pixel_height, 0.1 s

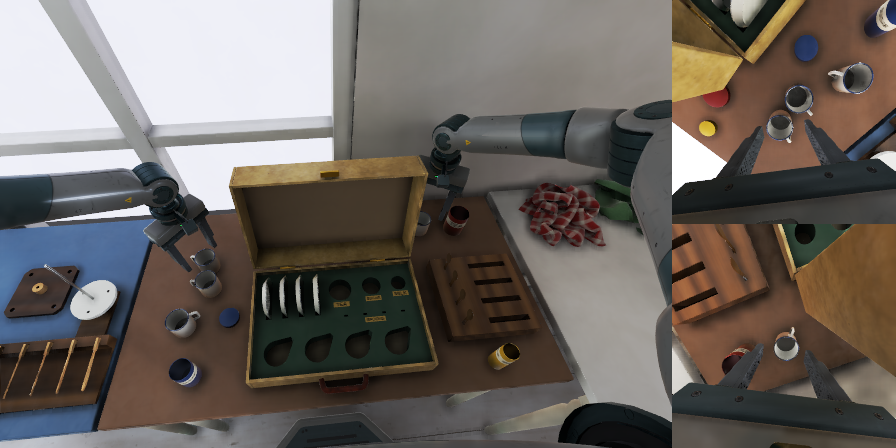R 258 701 579, 0 100 -1, -91 0 41, 76. L -355 713 439, 0 100 0, -55 0 -84, 76. Base. Head -5 53. Camera 802, 0 80 60, 100 0 0

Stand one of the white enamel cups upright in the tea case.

R424211090501500500500 L198253090 B500500500
